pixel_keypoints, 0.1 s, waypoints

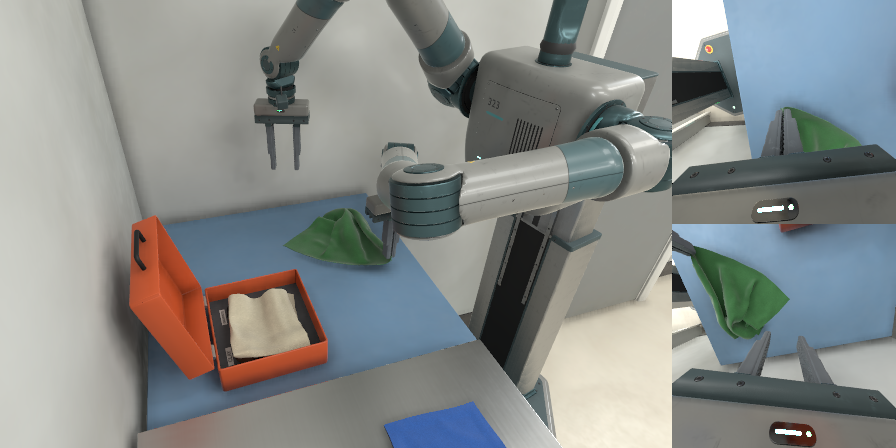R -131 -156 1153, -1 82 57, -100 -2 1, 48. L 134 70 1122, -2 82 57, -91 22 -34, 2. Base. Camera 749, 2 -82 -57

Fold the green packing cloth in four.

R446343499462410499436409499 L567502459559564463564561460 B500500500
